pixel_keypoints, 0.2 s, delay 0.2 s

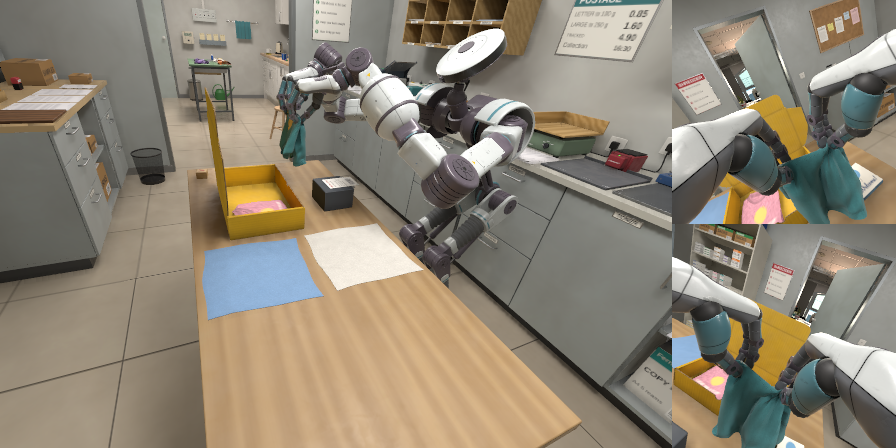R -157 -408 1130, -22 96 18, -79 -6 -62, 0, tips 17 56 150, 30 67 154, 5 70 155. L -122 -357 1055, -42 71 57, 89 20 41, 2, tips 23 -48 152, 29 -72 154, 5 -70 154. Base. Camera 525, 7 -85 -52

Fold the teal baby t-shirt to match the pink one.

R462282510458335510453332510t508527487i499476489m502485493 L475293509464345506461343510t501480493i500515494m501506497 B500500500
